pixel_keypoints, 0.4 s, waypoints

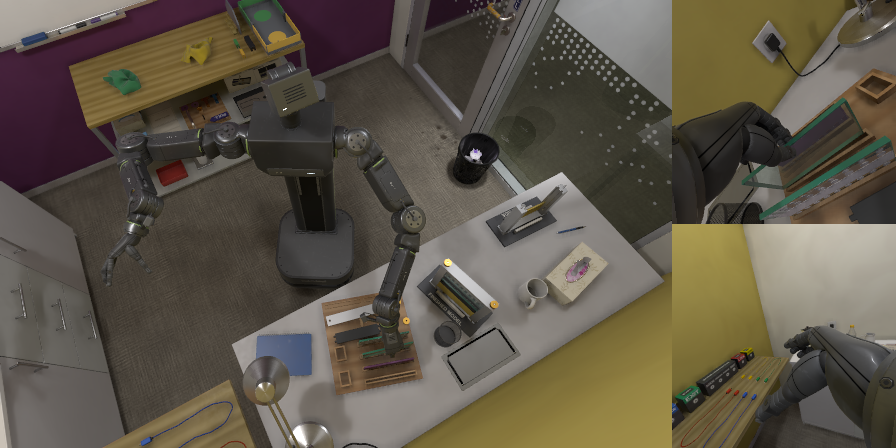R -561 143 1048, 26 96 12, -86 29 -41, 81, tips 13 -10 103, 18 89 104, 3 90 105, -11 90 102, -24 88 86. L 182 433 1351, 7 47 88, -21 -86 47, 1, tips 13 -33 105, 19 -46 105, 6 -46 105, -8 -36 47, -17 -33 44. Base. Camera 2291, -2 -43 -90

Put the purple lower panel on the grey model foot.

R279514500 L552673502550681500550686504t503481492i498511495m499508496r500500500l500500500 B500500500
